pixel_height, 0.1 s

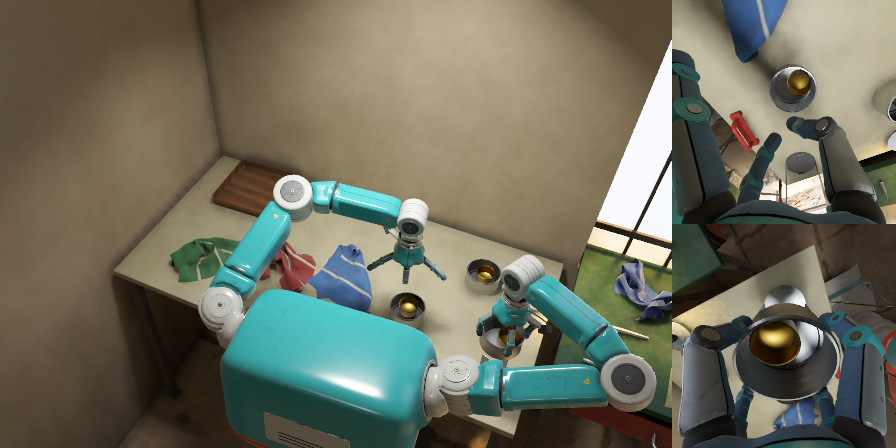R 400 1238 867, 1 100 0, -100 1 8, 92, tips 0 -49 123, 53 0 123, 0 56 124, -53 0 123. L 184 1262 1066, 0 100 0, 17 0 98, 13, tips 0 13 123, 96 0 109, 0 -13 123, -96 0 109. Base. Camera 1460, 0 71 71, 100 0 0

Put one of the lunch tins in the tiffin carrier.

R503334217500500500485t500522496i464499493m500464495r536499493 L405275199500500500499t500499500i500500500m500500500r500500500 B500500500
